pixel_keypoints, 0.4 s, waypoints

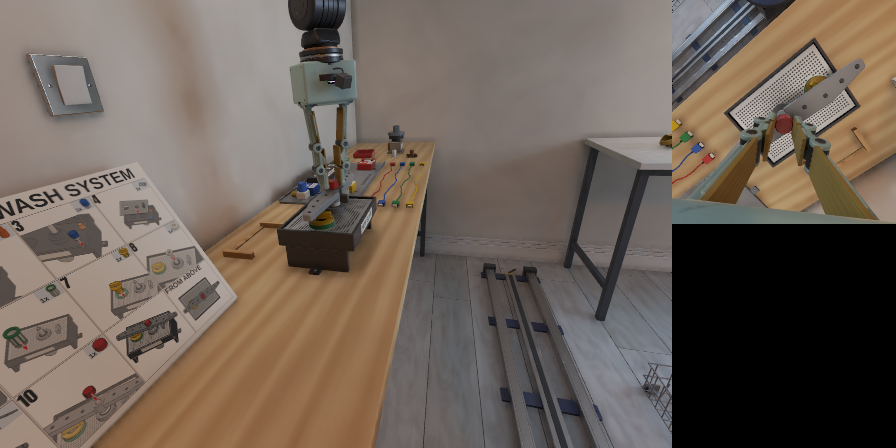R -10 -112 764, 8 92 39, -89 24 -38, 28. Base. Camera 1162, -7 -92 -39

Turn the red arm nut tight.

R490349499503428483485428516 B500500500
